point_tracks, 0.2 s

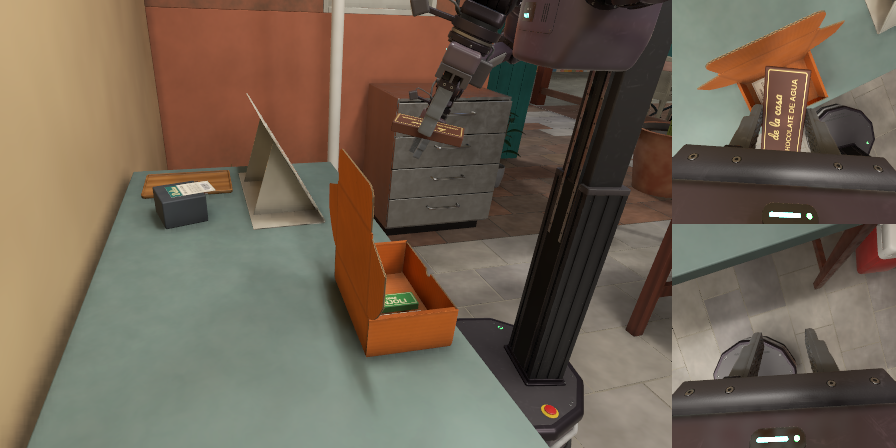R 240 -220 1349, -42 82 39, -6 -45 89, 48. L 145 -158 695, -35 80 50, 27 -42 87, 48. Base. Camera 1314, 4 -89 -45
0: (434.2, 114.0, 1.302)
1: (416.8, 153.8, 1.319)
2: (411.9, 147.0, 1.379)
10: (466.2, 45.5, 0.636)
11: (429.9, 117.1, 0.725)
12: (426.0, 126.8, 0.666)
base: (0.000, 0.000, 0.000)

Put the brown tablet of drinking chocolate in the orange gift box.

0: (433.8, 114.0, 1.302)
1: (416.5, 153.9, 1.319)
2: (411.7, 147.1, 1.379)
10: (465.2, 45.6, 0.636)
11: (429.2, 117.5, 0.723)
12: (425.4, 126.8, 0.667)
base: (-0.009, 0.000, 0.018)
